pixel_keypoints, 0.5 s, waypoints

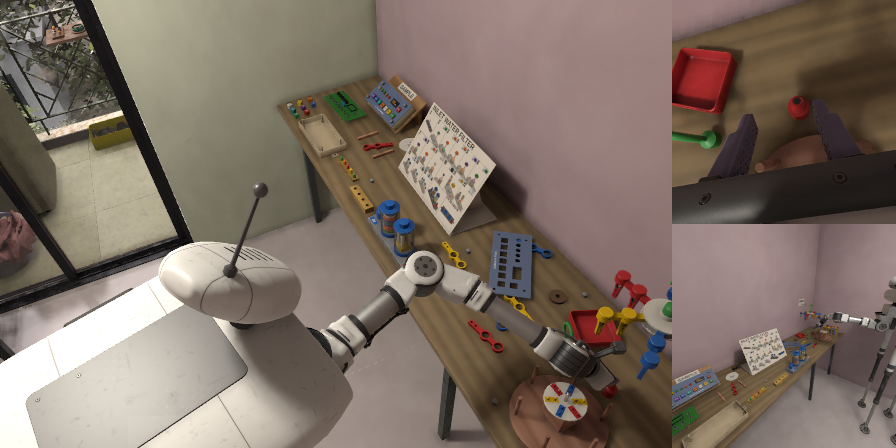R 661 360 1273, 69 31 65, 36 64 -68, 54. Base. Camera 1334, -10 -71 -70

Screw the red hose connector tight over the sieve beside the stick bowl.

R758708530758705533780740534 B500500500
